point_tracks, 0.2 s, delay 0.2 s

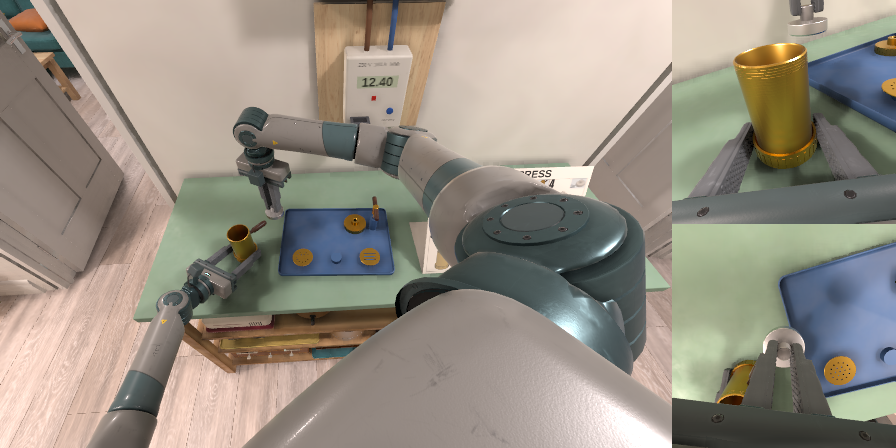R -181 -53 850, 0 61 79, 92 32 -24, 16. L -273 77 894, 42 -48 77, 90 35 -27, 71. Base. Head -44 52. Camera 1610, 0 -61 -79
0: (264.3, 174.1, 0.754)
1: (266.9, 202.8, 0.854)
2: (277.8, 206.6, 0.845)
10: (216.6, 272.4, 0.801)
11: (257.6, 253.8, 0.881)
12: (233.3, 242.8, 0.906)
base: (0.000, 0.000, 0.000)
head: (-0.767, 0.906)

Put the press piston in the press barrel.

0: (221.4, 187.5, 0.690)
1: (232.1, 218.0, 0.788)
2: (238.5, 220.3, 0.783)
10: (216.5, 272.5, 0.801)
11: (256.1, 253.2, 0.883)
12: (234.5, 243.4, 0.904)
